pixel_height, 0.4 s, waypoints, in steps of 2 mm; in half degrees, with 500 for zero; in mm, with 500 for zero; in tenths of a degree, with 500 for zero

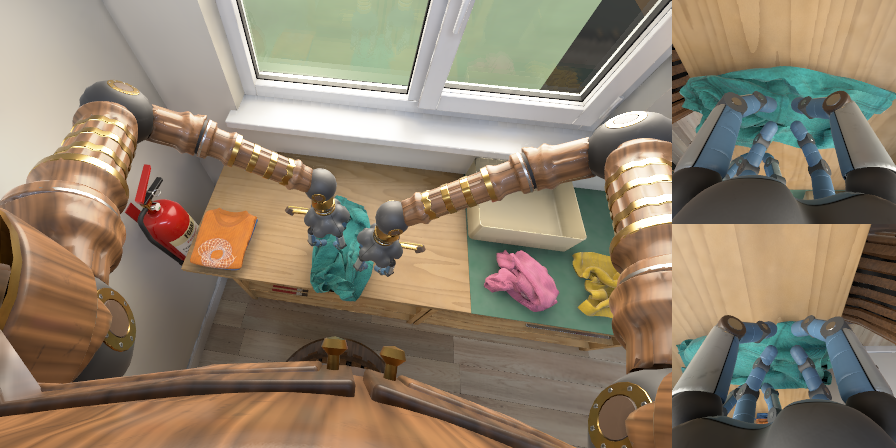R 115 895 345, -7 100 1, -81 -5 -58, 36, tips 0 -27 179, 28 0 179, 0 28 178, -28 0 178. L -17 889 425, 8 100 -2, -59 6 81, 37, tips 0 28 179, 28 0 179, 0 -28 179, -28 0 179. Base. Camera 1794, 0 88 47, 100 0 0

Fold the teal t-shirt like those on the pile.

R369263429500500497500t500500500i501500500m500500500r500500500 L331240434500500503501t500500500i500500500m500500500r500500500 B500500500
